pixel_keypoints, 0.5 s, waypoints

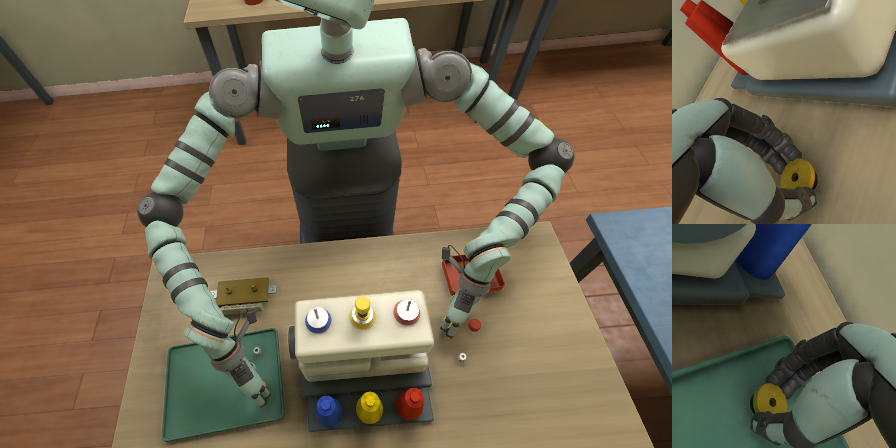R -167 355 831, 5 55 84, 56 68 -48, 21, tips 13 22 105, 20 55 105, 6 56 105. L 266 228 892, 6 55 84, 44 -77 47, 21, tips 13 -23 104, 20 -56 105, 5 -57 105. Base. Camera 903, -6 -55 -83

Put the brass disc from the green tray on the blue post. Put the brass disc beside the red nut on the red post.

R407719477419730475423745484t501511497i499495499m500495498 L625610479616632478612647485t500490497i499504499m500505499 B500500500
